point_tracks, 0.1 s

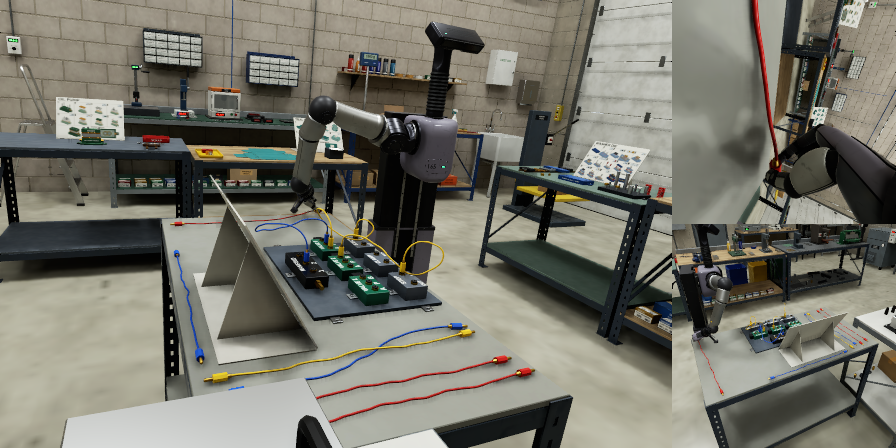R -76 -56 1815, 59 60 54, -47 -29 83, 4, tips 13 28 104, 13 51 105, 6 37 55, -8 35 49. Base. Camera 503, 8 -95 -29
0: (295.9, 189.4, 1.750)
1: (316.8, 209.6, 1.805)
2: (314.2, 208.0, 1.825)
3: (0.013, 0.028, 0.104)
4: (0.013, 0.051, 0.105)
5: (0.006, 0.037, 0.055)
6: (-0.008, 0.035, 0.049)
base: (0.000, 0.000, 0.000)

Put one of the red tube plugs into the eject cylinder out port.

0: (290.0, 175.0, 1.723)
1: (308.4, 196.5, 1.790)
2: (305.5, 195.3, 1.805)
3: (0.013, 0.031, 0.103)
4: (0.013, 0.046, 0.104)
5: (0.005, 0.037, 0.055)
6: (-0.008, 0.036, 0.049)
